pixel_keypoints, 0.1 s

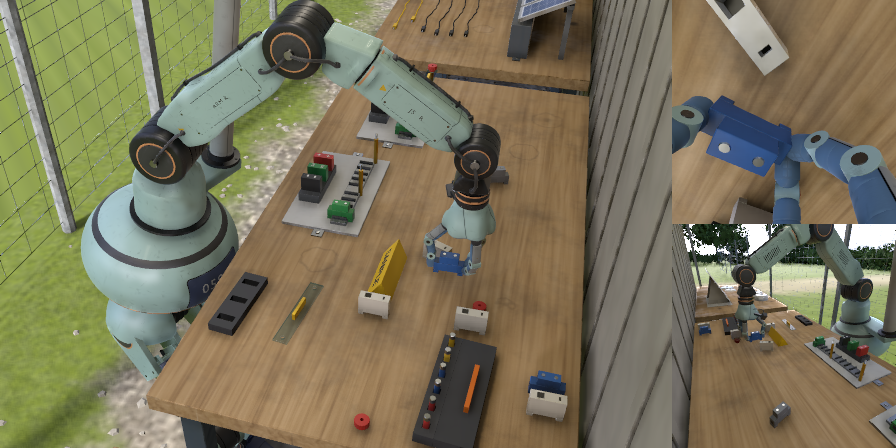R 240 79 1368, 1 80 60, 96 16 -23, 35, tips 0 -60 146, 6 6 145, -5 6 145. Base. Camera 935, 0 -80 -60

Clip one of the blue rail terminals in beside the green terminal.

R618451501601525500623531502t500528497i481483483m518482483 B500500500
